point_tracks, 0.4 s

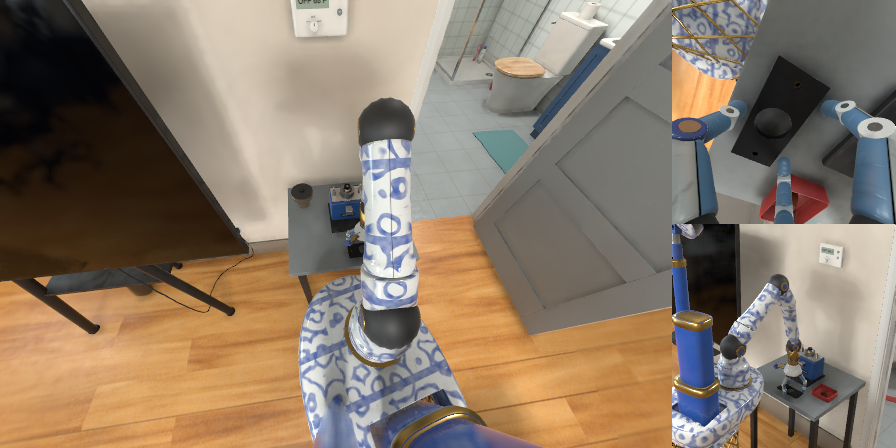R 111 84 895, 0 56 83, -14 -82 56, 94, tips 0 -55 147, 48 27 147, -48 28 147. Base. Camera 1477, 0 -56 -83
0: (366.3, 227.8, 0.796)
1: (366.0, 257.0, 0.863)
2: (360.0, 232.1, 0.927)
3: (0.000, -0.055, 0.147)
4: (0.048, 0.027, 0.147)
5: (-0.048, 0.028, 0.147)
base: (0.000, 0.000, 0.000)

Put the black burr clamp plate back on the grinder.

0: (366.3, 228.4, 0.798)
1: (365.7, 256.4, 0.868)
2: (360.1, 233.4, 0.927)
3: (0.000, -0.049, 0.147)
4: (0.043, 0.025, 0.147)
5: (-0.044, 0.025, 0.147)
